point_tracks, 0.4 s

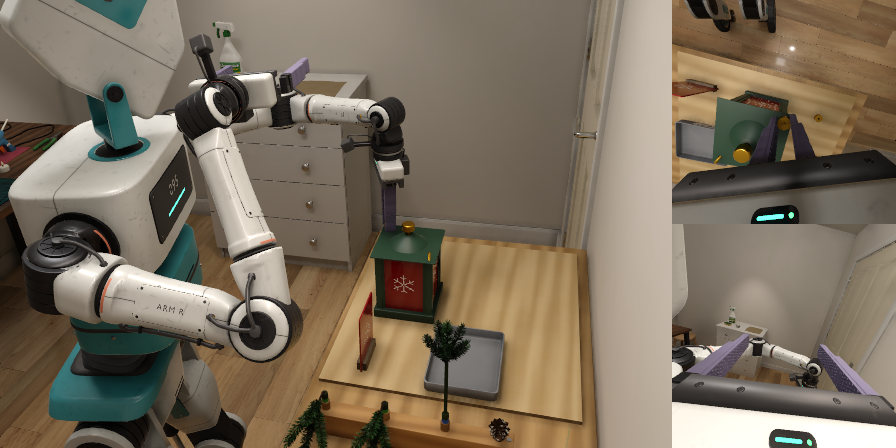R -121 -264 1103, 23 -44 87, 96 -2 -27, 128. L 121 -4 1455, 6 86 51, -10 -50 86, 22. Base. Camera 924, -7 -86 -50
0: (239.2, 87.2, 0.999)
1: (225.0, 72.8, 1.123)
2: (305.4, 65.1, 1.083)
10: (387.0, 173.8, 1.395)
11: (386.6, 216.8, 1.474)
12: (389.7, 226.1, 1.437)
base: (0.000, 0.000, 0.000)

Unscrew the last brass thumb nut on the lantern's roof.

10: (386.9, 173.8, 1.395)
11: (385.0, 219.8, 1.462)
12: (391.4, 223.0, 1.448)
